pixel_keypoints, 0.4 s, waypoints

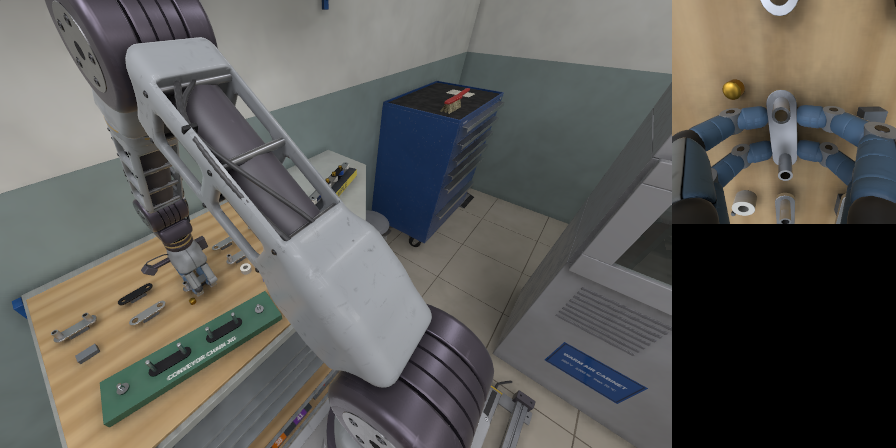R -363 159 728, 0 76 65, -75 -43 50, 22, tips 18 -20 130, 18 18 130, -18 19 131, -18 -18 131. Base. Camera 604, 0 -76 -65

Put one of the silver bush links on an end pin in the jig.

R344531471363584480359577469t500506497i500491496m500489495r500511494
